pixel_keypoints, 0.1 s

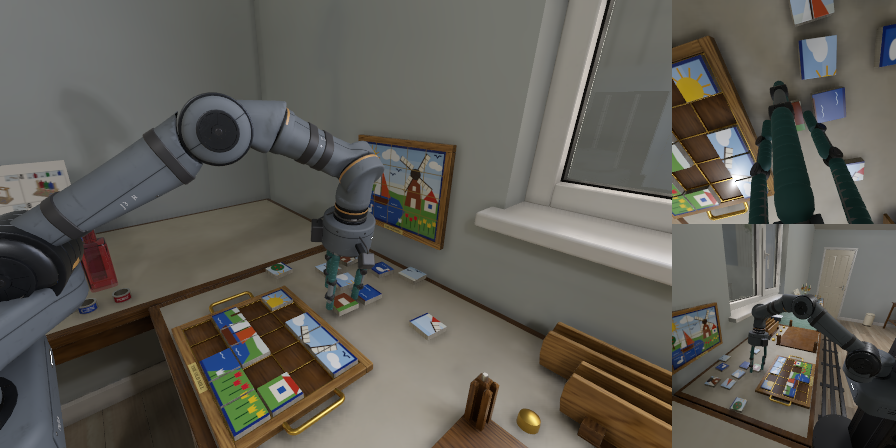R 4 153 702, -11 85 52, 44 -43 79, 61. Base. Camera 431, -1 -93 -37

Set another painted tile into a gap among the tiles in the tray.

R506524477491606485507577477 B500500500
